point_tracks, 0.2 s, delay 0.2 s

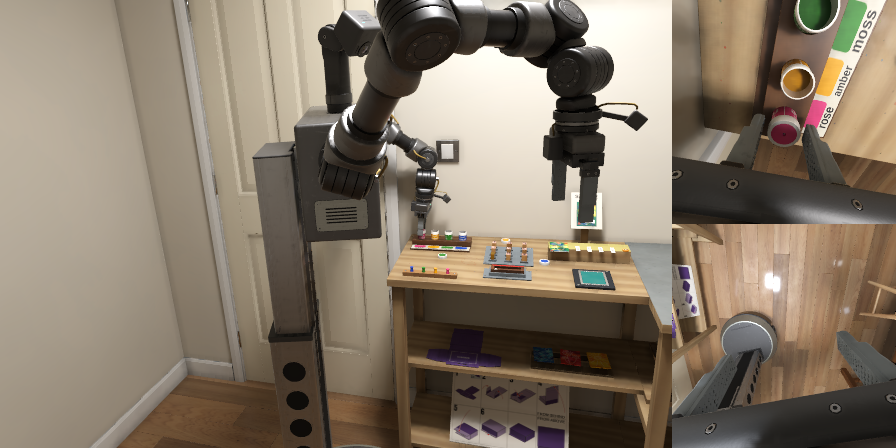R 385 -34 870, 8 94 32, -5 32 -95, 110. L 330 24 2052, -2 94 35, -32 33 -89, 42. Base. Camera 1611, -8 -94 -32
0: (575.0, 129.0, 0.832)
1: (556.5, 191.8, 0.931)
2: (586.1, 214.7, 0.808)
10: (423.0, 199.6, 2.010)
11: (419.0, 232.0, 2.024)
12: (421.9, 226.5, 2.080)
base: (0.000, 0.000, 0.000)

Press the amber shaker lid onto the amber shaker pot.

0: (575.2, 129.4, 0.831)
1: (556.7, 192.1, 0.931)
2: (586.2, 215.1, 0.808)
10: (427.6, 194.1, 1.992)
11: (425.1, 226.9, 2.005)
12: (426.6, 221.5, 2.061)
